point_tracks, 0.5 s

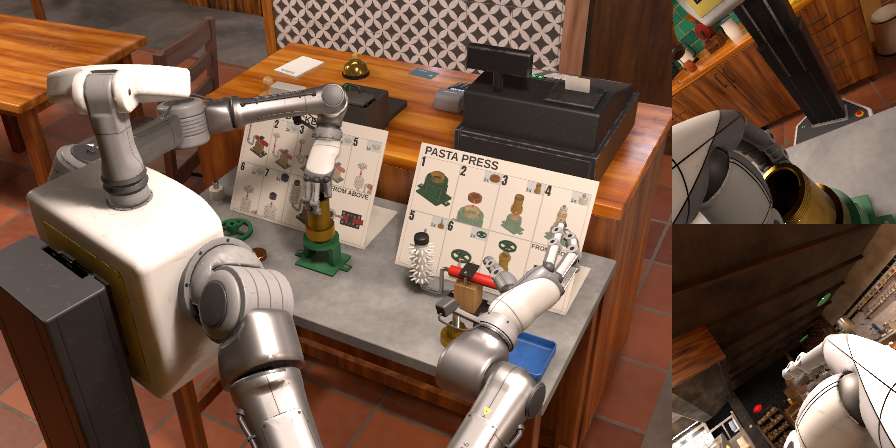R 289 34 1212, 9 -58 81, 87 -35 -35, 104, tips 9 -10 133, 25 112 135, 7 113 135, -11 113 131. L -42 -52 1858, 5 82 57, 24 -56 79, 48, tips 13 -17 134, 26 -81 135, 7 -81 135, -11 -46 60. Base. Camera 1174, -6 -82 -56
0: (532.2, 296.9, 1.115)
1: (485.9, 259.0, 1.233)
2: (562.9, 231.5, 1.190)
3: (0.009, -0.010, 0.133)
4: (0.025, 0.112, 0.135)
5: (0.007, 0.113, 0.135)
6: (-0.011, 0.113, 0.131)
10: (313.8, 156.7, 1.790)
11: (320.8, 193.3, 1.885)
12: (313.3, 208.9, 1.832)
13: (0.013, -0.017, 0.134)
14: (0.026, -0.081, 0.135)
15: (0.007, -0.081, 0.135)
16: (-0.011, -0.046, 0.060)
base: (0.000, 0.000, 0.000)

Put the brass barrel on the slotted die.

0: (531.9, 296.7, 1.115)
1: (485.6, 258.9, 1.233)
2: (562.5, 231.3, 1.190)
10: (312.8, 156.5, 1.790)
11: (314.9, 192.7, 1.889)
12: (318.6, 209.4, 1.828)
13: (0.012, -0.014, 0.134)
14: (0.026, -0.086, 0.135)
15: (0.007, -0.086, 0.135)
